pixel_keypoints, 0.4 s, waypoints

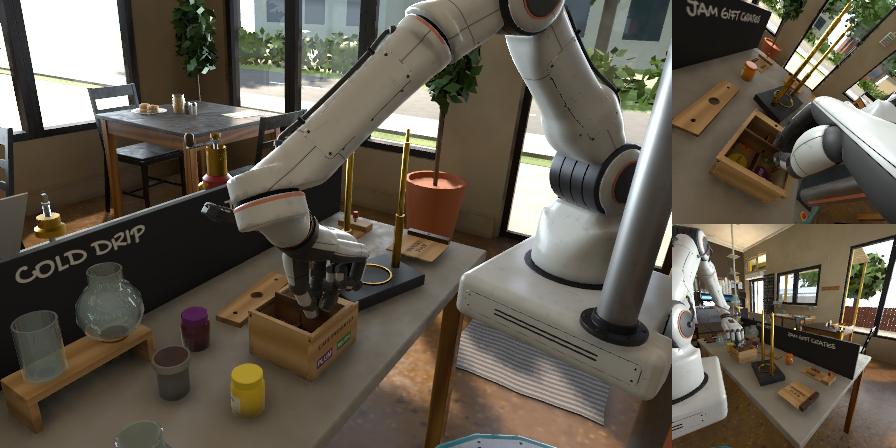R -33 138 833, -1 88 47, 52 -40 76, 0, tips 22 55 176, 34 75 178, 9 75 178, -15 61 80, -31 59 72. Base. Camera 1322, 4 -92 -38

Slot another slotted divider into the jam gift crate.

R480533504476630502485619506t503522492i498491497m499488494r501500500l501500501 B500500500
